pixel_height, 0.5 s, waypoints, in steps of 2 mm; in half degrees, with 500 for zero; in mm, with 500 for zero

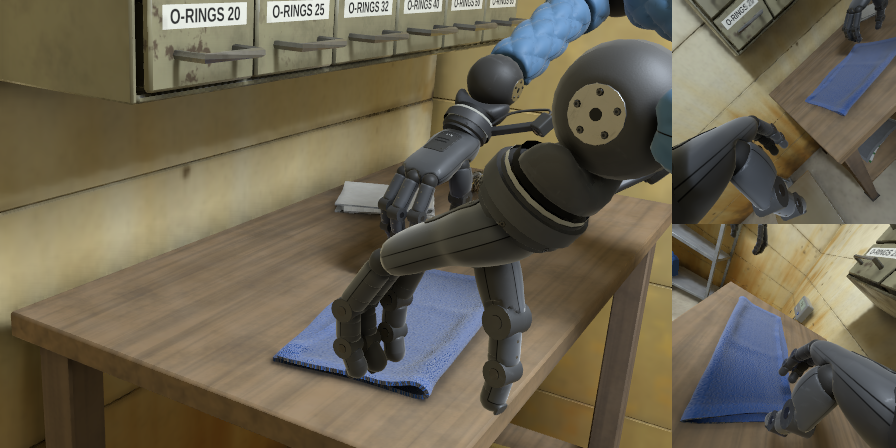R 138 333 1002, -4 100 -7, -76 -7 -64, 53, tips 17 12 124, 27 82 124, 6 82 124, -16 82 121. L 83 263 511, 0 100 0, 77 0 -64, 70, tips 17 -3 123, 27 -90 125, 6 -90 125, -16 -90 121. Camera 1222, 2 31 95, 100 -5 0

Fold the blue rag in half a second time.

R441249437498450504501t500500500i500500500m500500500r500500500 L436366480500500500500t500500500i500500500m500500500r500500500
